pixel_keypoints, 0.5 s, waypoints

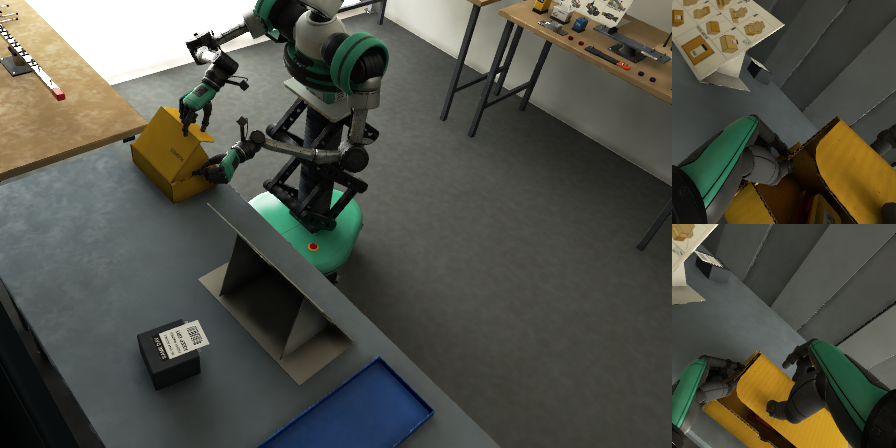R -429 -284 1752, -26 82 51, -55 31 -78, 36, tips 16 11 125, 15 82 125, 6 44 74, -10 40 66, -21 39 59. L -427 -161 1773, -97 23 -9, -22 -69 69, 0, tips 15 -38 124, 17 -54 126, 6 -45 63, -10 -43 56, -22 -42 51. Base. Camera 2059, 12 -71 -70

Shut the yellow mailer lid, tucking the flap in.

R341326494350369503339380513t498500499m500500500r500500500l500500499 L398410503361420505361426505t506480492i504526488m500500500r500500500l500500500 B500500500
